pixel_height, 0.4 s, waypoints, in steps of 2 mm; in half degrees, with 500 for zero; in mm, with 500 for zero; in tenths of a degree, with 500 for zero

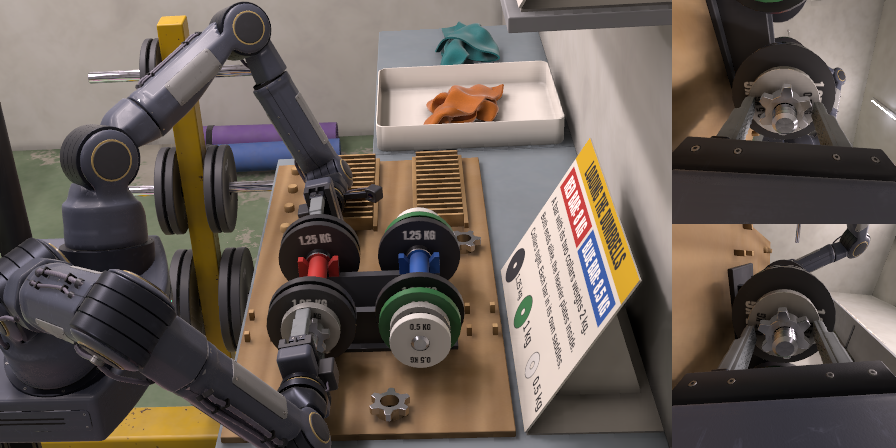R -105 921 1307, 6 0 100, -17 -98 1, 67. L -91 920 1587, -5 0 -100, -17 -98 1, 67. Base. Camera 1853, -4 49 87, 100 7 0

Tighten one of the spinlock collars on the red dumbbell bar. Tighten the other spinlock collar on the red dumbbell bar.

R309337467498500456500 L321239467502500544500 B500500500
